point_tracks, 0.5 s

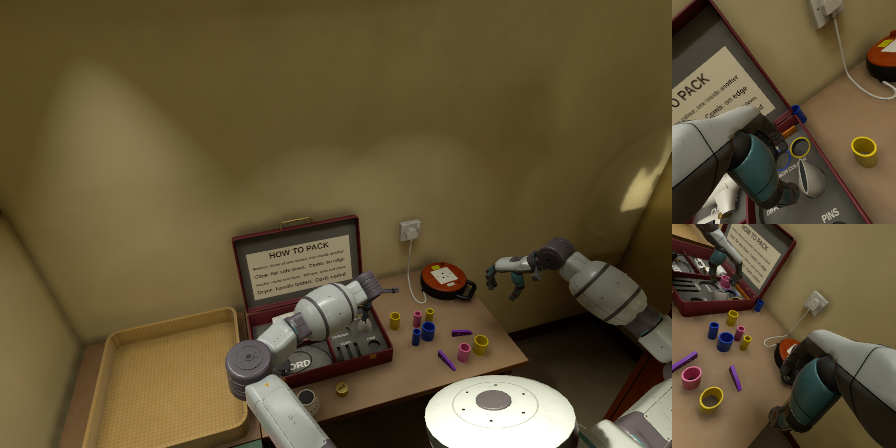R 586 233 1432, 3 82 57, -66 -41 63, 56, tips 22 20 153, 30 96 155, 6 96 154. L 93 315 1513, 1 82 57, 24 55 -80, 57, tips 22 -19 153, 30 -96 155, 5 -97 154. Base. Camera 1249, -3 -82 -57
0: (508.7, 263.1, 1.364)
1: (511.7, 294.8, 1.408)
2: (491.8, 283.7, 1.456)
3: (0.022, 0.020, 0.153)
4: (0.030, 0.096, 0.155)
5: (0.006, 0.096, 0.154)
10: (361.0, 284.0, 1.445)
11: (363.0, 315.4, 1.483)
12: (357.1, 300.5, 1.544)
13: (0.022, -0.019, 0.153)
14: (0.030, -0.096, 0.155)
15: (0.005, -0.097, 0.154)
base: (0.000, 0.000, 0.000)

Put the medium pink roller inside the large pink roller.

0: (508.7, 263.1, 1.364)
1: (511.8, 294.8, 1.408)
2: (491.7, 283.6, 1.456)
3: (0.021, 0.018, 0.153)
4: (0.030, 0.097, 0.155)
5: (0.006, 0.097, 0.155)
10: (400.5, 292.2, 1.397)
11: (400.9, 324.8, 1.433)
12: (395.0, 308.8, 1.496)
